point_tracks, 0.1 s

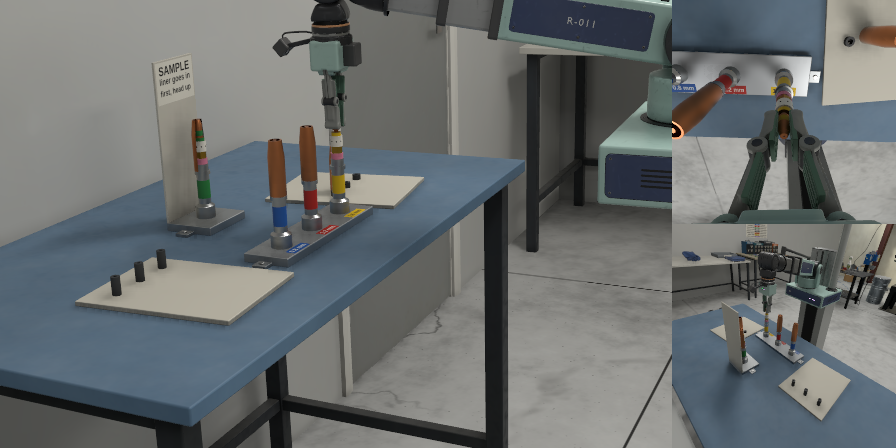R -1 -178 1836, 5 95 29, 39 -29 87, 11. Camera 1388, -5 -95 -29
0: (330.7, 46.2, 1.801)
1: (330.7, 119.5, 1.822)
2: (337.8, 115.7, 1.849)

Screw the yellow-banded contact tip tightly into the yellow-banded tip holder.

0: (330.8, 46.8, 1.801)
1: (331.0, 119.3, 1.828)
2: (337.7, 117.0, 1.844)
